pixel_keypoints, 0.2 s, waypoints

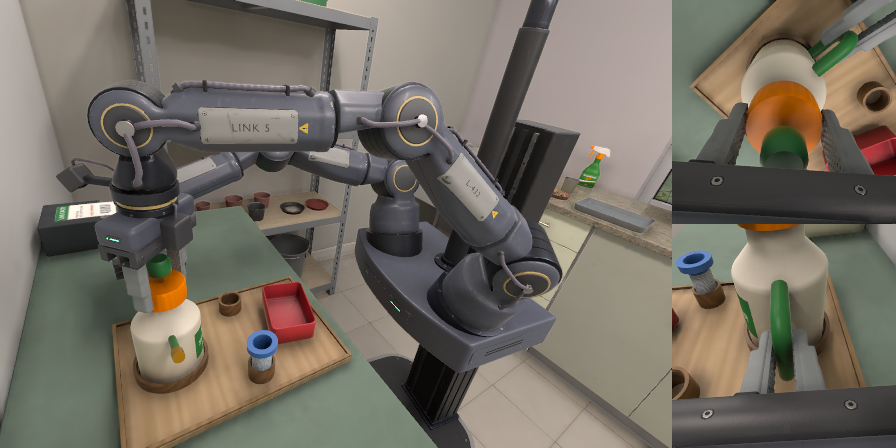R -291 128 532, 46 74 -48, -83 16 -54, 13. L -238 86 437, -13 88 46, 20 -43 88, 58. Base. Camera 471, 13 -88 -46

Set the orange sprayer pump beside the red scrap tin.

R312530500334610498316616504 L313470496341567491307615502 B500500500
